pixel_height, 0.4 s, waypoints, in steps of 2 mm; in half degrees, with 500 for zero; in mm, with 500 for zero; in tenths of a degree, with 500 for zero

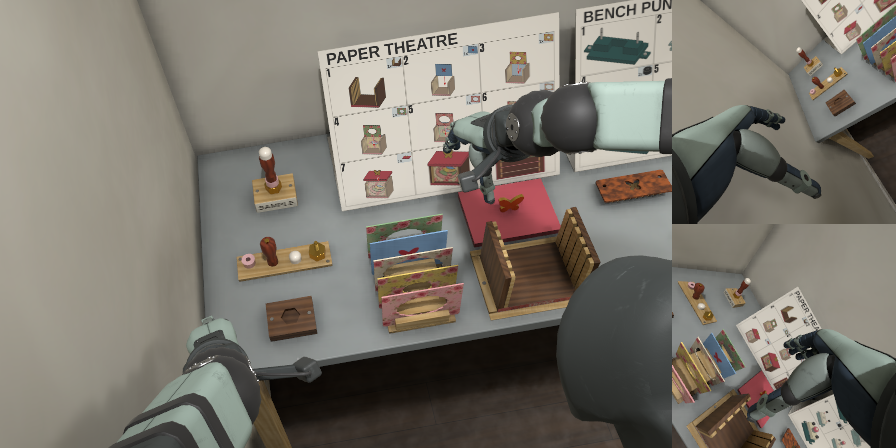R 124 730 587, 0 100 0, -42 0 91, 81, tips 13 -10 103, 18 89 104, 3 90 105, -11 90 102. L -180 768 331, 0 100 0, 42 0 -91, 81, tips 13 11 103, 20 -89 104, 5 -89 105, -9 -34 56. Base. Camera 1856, -6 82 57, 100 8 0

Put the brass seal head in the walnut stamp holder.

R467170563500500500500 L232369544500500500500t500500500i500500500m500500500r500500500 B517466509
